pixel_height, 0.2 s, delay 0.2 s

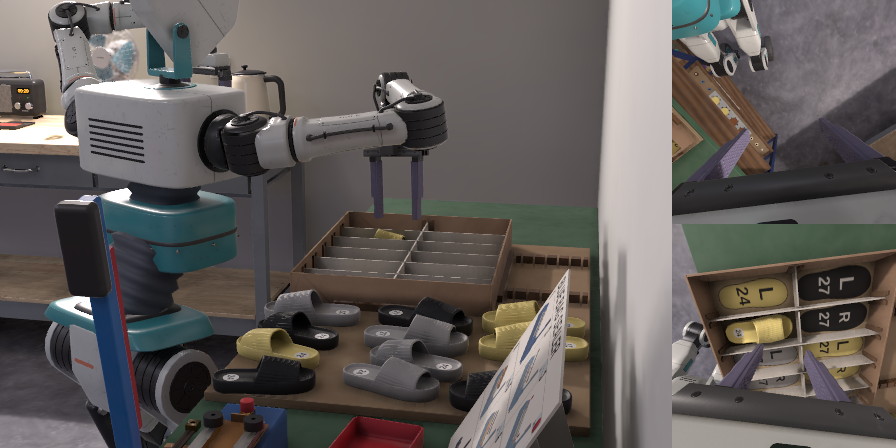R 122 512 2024, 2 99 -13, 87 -8 -48, 75. L -314 376 2386, 0 100 0, -75 0 66, 128. Base. Camera 626, 0 26 97, 100 1 0

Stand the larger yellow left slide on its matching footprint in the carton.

R421224117504585499500 L206122250 B500500500
